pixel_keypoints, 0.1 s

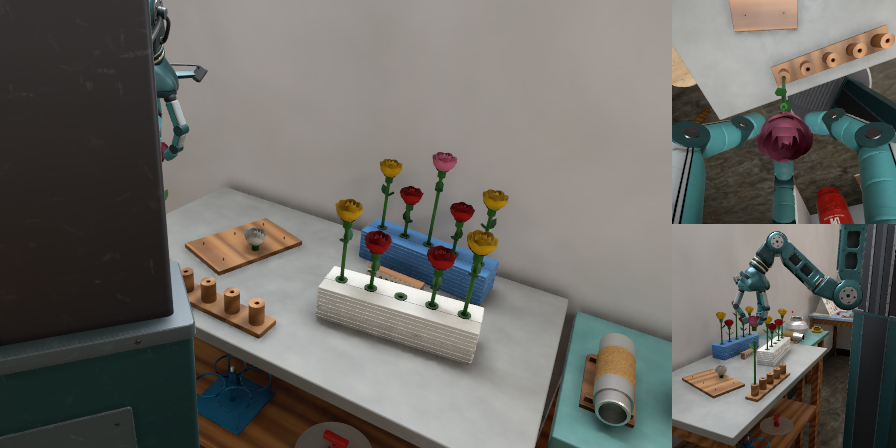R -309 -127 857, -8 88 46, 18 47 -87, 37, tips 0 -27 151, 25 14 152, -22 13 152. Base. Camera 583, 8 -88 -46

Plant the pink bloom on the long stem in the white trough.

R312289506319389498316402514t500525488i469481481m530481480
